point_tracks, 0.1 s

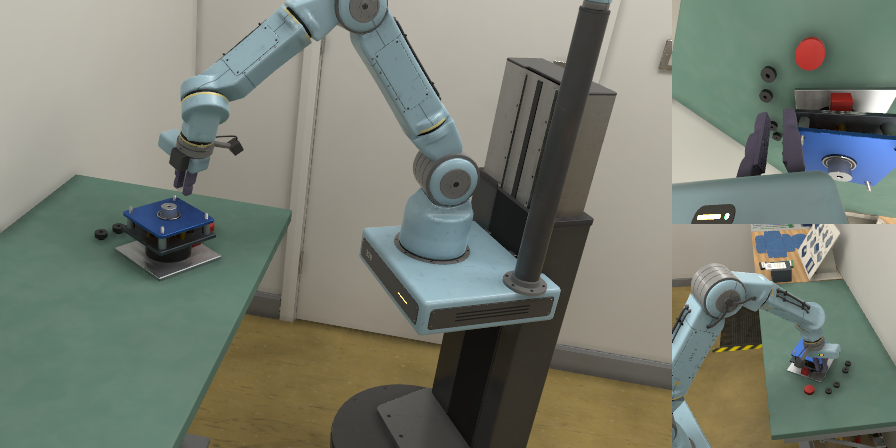R -291 -71 1440, -29 77 57, 72 56 -40, 16. Base. Camera 692, 11 -89 -44
0: (196.3, 134.6, 1.372)
1: (179.1, 181.5, 1.447)
2: (190.9, 191.5, 1.433)
base: (0.000, 0.000, 0.000)

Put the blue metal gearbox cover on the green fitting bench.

0: (208.4, 142.7, 1.328)
1: (181.8, 179.1, 1.411)
2: (192.3, 192.2, 1.402)
